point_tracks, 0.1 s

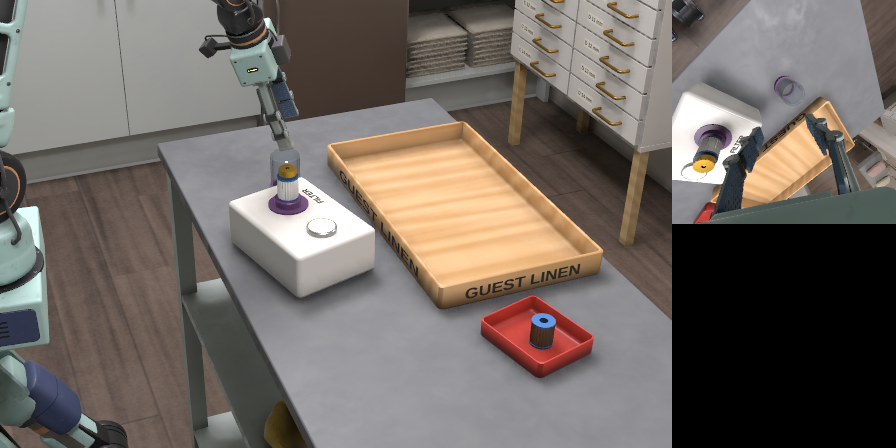R -84 -170 1807, 29 69 66, 5 -70 71, 74. Base. Camera 974, 0 -85 -53
0: (261.5, 66.9, 1.728)
1: (282.9, 140.7, 1.774)
2: (287.6, 105.2, 1.841)
base: (0.000, 0.000, 0.000)

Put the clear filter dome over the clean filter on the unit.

0: (265.3, 64.1, 1.743)
1: (290.3, 137.0, 1.784)
2: (280.0, 107.8, 1.856)
